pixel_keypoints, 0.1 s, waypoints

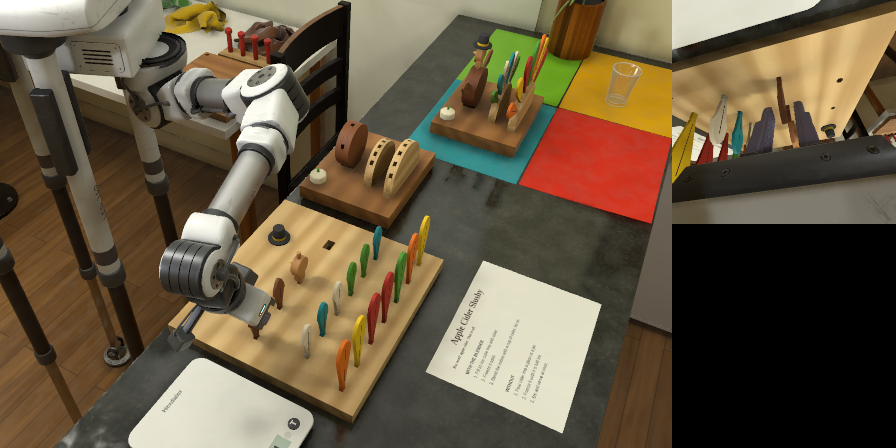R -127 137 967, 21 36 91, -88 -34 34, 26. Base. Camera 844, 2 -73 -68

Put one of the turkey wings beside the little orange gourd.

R389607509431645507406628507 B500500500
